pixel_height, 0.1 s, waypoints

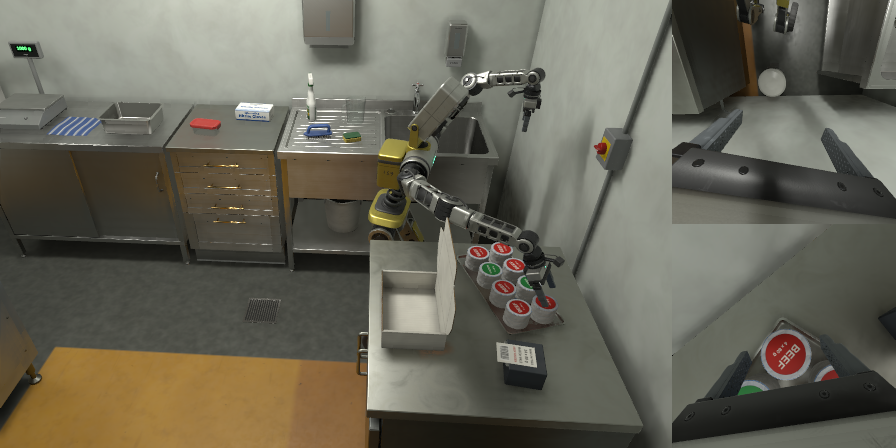R 713 1197 1242, 44 85 -27, -52 0 -85, 96. L 822 946 2045, 0 100 0, 31 0 95, 110. Base. Camera 1308, 0 59 81, 100 0 0

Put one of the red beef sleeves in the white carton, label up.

R544302064501499500500 L524122362 B500500500
